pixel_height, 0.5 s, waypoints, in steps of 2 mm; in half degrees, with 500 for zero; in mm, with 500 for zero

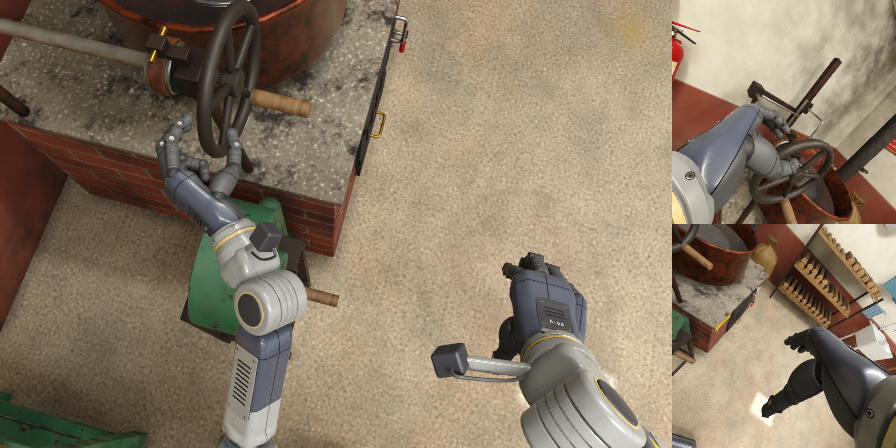R 209 666 90, 0 100 0, 26 0 97, 96, tips 15 -12 123, 21 106 124, 4 106 125, -13 107 122, -28 104 102. L -157 669 328, 8 16 98, 96 25 -12, 42, tips 15 -18 124, 24 -75 125, 7 -75 126, -10 -40 66, -22 -39 60. Camera 1906, 1 96 29, 100 -1 0

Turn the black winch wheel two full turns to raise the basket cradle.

R504315620500500500500 L200091619462510479493t500495500i500505500m500506500l501500499
